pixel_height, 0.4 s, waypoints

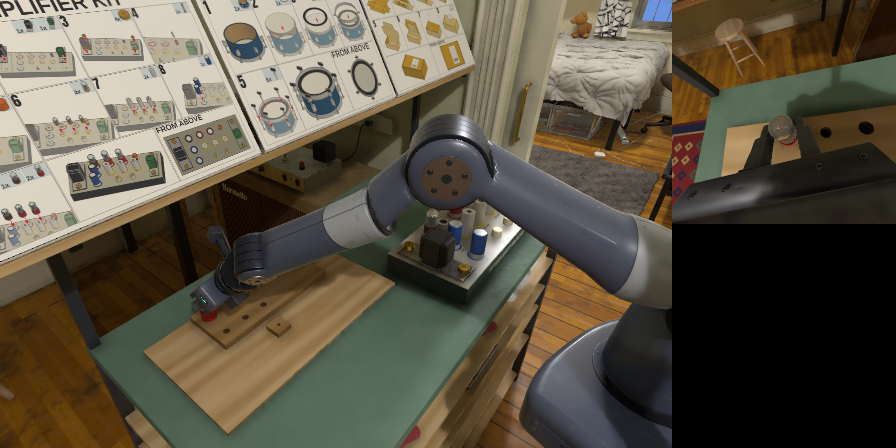R -268 576 637, -59 71 38, 54 0 84, 31. Base. Camera 647, -1 54 84, 100 2 0

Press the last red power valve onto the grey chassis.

R203289094500500500487 B500501500
